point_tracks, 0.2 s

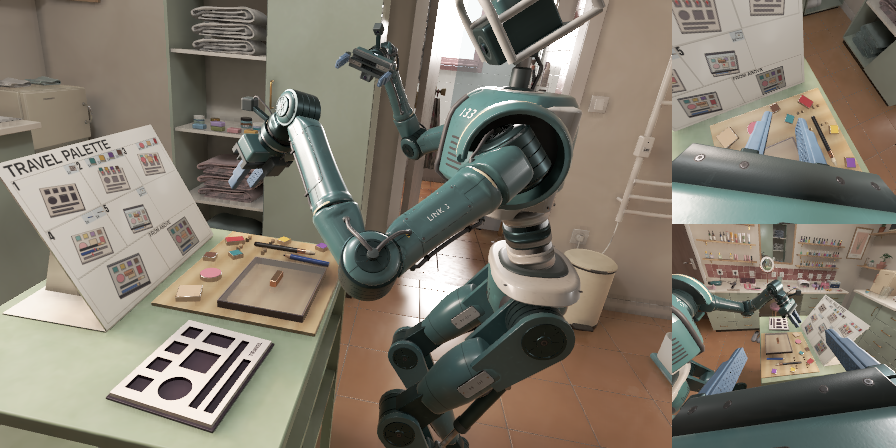R 62 -393 1134, -38 53 -76, -89 -44 13, 110. L -184 -86 876, -58 52 63, 67 -13 73, 34. Base. Camera 460, 8 -93 -37
0: (373.1, 60.5, 1.226)
1: (381.3, 81.7, 1.125)
2: (336.5, 61.9, 1.143)
10: (272.3, 142.2, 0.800)
11: (253.8, 179.5, 0.895)
12: (231.6, 181.0, 0.856)
base: (0.000, 0.000, 0.000)

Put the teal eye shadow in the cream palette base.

0: (373.0, 60.5, 1.226)
1: (381.3, 81.6, 1.126)
2: (336.5, 61.8, 1.143)
10: (258.8, 147.5, 0.838)
11: (249.2, 188.4, 0.932)
12: (226.9, 190.8, 0.895)
